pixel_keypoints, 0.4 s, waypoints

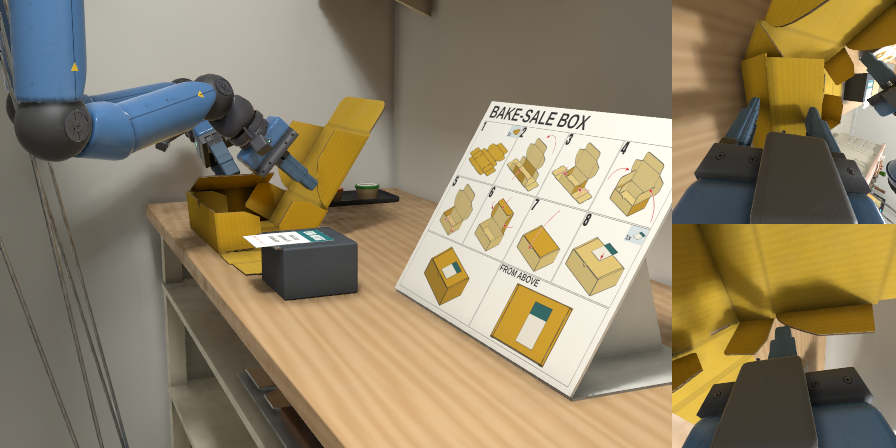R -48 -73 1467, 70 60 40, 61 -78 10, 0. L -204 -86 1663, 50 79 -36, 6 -44 -90, 67. Base. Camera 1196, -1 -98 -20

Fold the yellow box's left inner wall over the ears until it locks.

R418390503465462503472449503 L369366500395419502397449499 B500500500
